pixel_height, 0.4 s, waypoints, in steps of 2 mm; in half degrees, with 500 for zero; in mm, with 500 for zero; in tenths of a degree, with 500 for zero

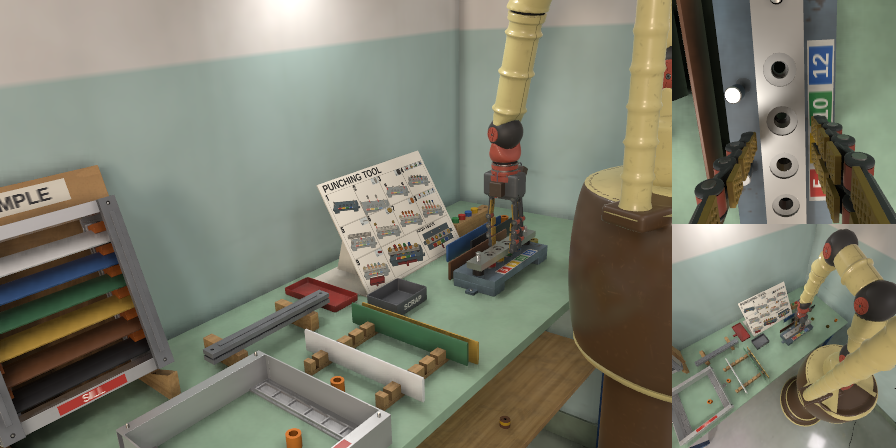R 387 576 1444, 0 100 -1, 73 -1 -68, 51. Base. Camera 1483, -2 33 94, 100 7 0

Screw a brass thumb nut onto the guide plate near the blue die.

R509218476500500500495 B500500500
